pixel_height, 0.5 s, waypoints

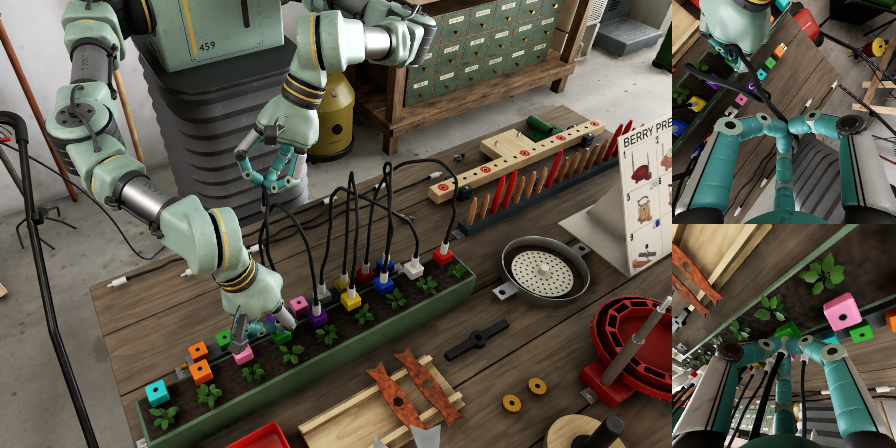R -98 680 462, 27 96 11, -80 15 58, 7, tips 0 -12 144, 8 6 144, -12 7 144. L -114 503 604, -40 88 -24, -88 -44 -17, 1, tips 0 14 133, 5 -2 133, -6 -3 133. Base. Camera 802, 0 70 72, 100 0 0

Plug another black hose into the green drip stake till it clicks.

R276322124500500500498t500513493i484491488m517490489 L264185299500500500499t500493495i489505492m511506492 B500500500
